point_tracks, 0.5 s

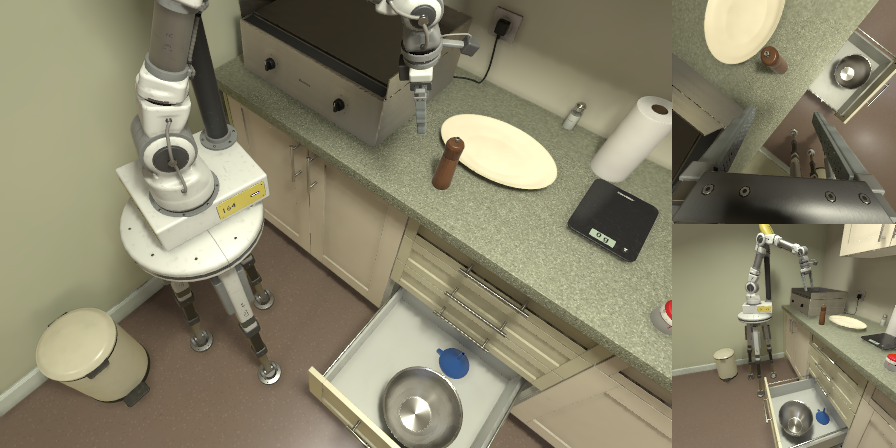R 179 -235 838, 20 44 88, -15 90 -41, 80. Camera 1560, 4 -57 -82
0: (421.1, 64.0, 0.732)
1: (423.4, 90.9, 0.858)
2: (420.2, 128.8, 0.817)

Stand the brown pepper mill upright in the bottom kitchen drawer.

0: (437.4, 73.3, 0.823)
1: (441.8, 102.5, 0.944)
2: (447.0, 132.7, 0.888)
